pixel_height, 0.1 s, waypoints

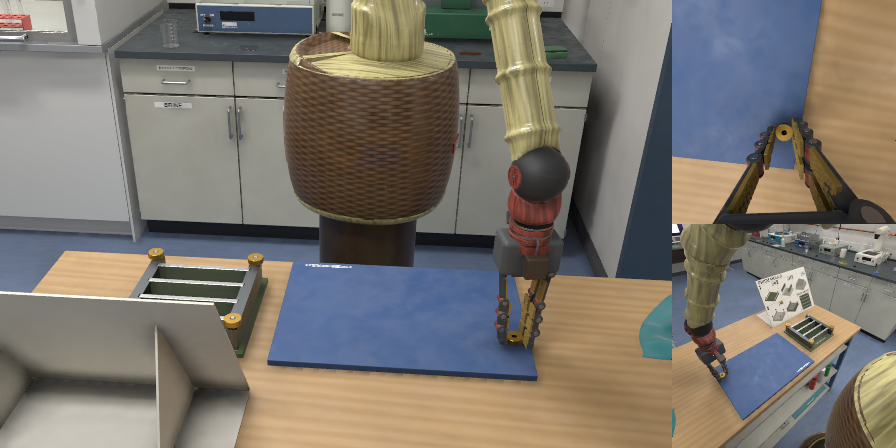R 291 711 952, 0 100 1, 100 0 8, 26. Base. Camera 749, 0 48 88, 100 0 0

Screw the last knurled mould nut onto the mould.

R515313070500500500474 B500500501
